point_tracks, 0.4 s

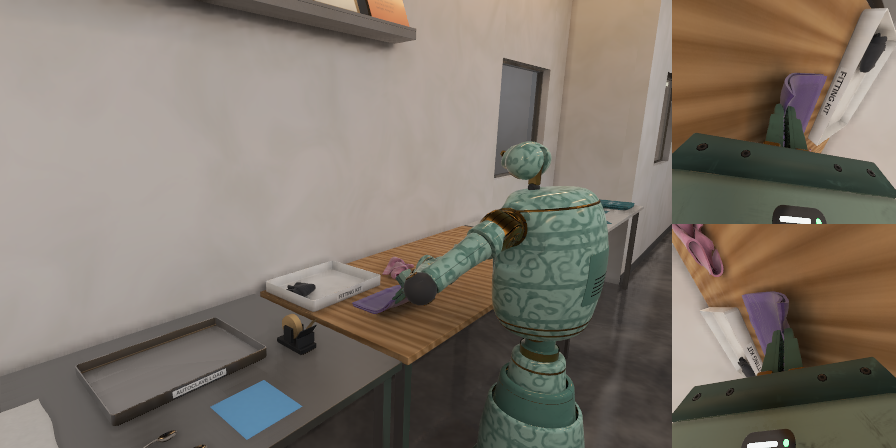R 382 247 1738, -46 63 63, 53 76 -38, 4. L 229 284 1594, -45 63 63, -53 -76 39, 4. Base. Camera 706, -1 -98 -22
0: (446.4, 266.7, 1.663)
1: (426.3, 280.8, 1.743)
2: (429.8, 285.5, 1.734)
10: (414.0, 280.9, 1.519)
11: (394.0, 295.7, 1.599)
12: (397.7, 300.9, 1.590)
base: (0.000, 0.000, 0.000)

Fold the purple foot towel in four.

0: (453.8, 277.6, 1.647)
1: (432.7, 290.4, 1.728)
2: (435.8, 294.9, 1.720)
10: (421.9, 293.0, 1.502)
11: (400.8, 306.3, 1.583)
12: (404.0, 311.1, 1.576)
